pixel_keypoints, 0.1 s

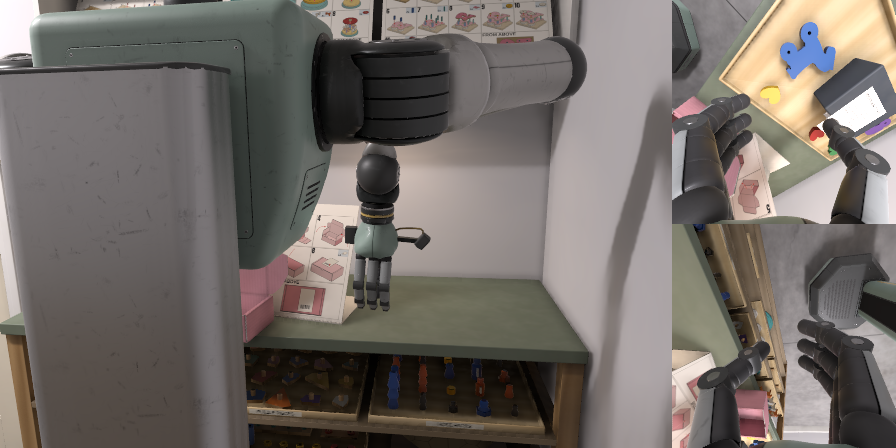R 74 134 1008, 0 96 28, -23 27 -93, 30, tips 0 -25 145, 23 23 147, 0 23 147, -23 23 147. L -543 71 1372, 3 95 33, -53 -26 80, 80, tips 0 54 146, 23 -44 147, 0 -44 147, -23 -44 147. Base. Camera 508, -2 -98 -21

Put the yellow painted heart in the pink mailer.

R539514500540597503536614497t500500501i500500500m500500500r500500500 L285481503293539502291557503t500491499i500504500m500504500r500504500 B500500500
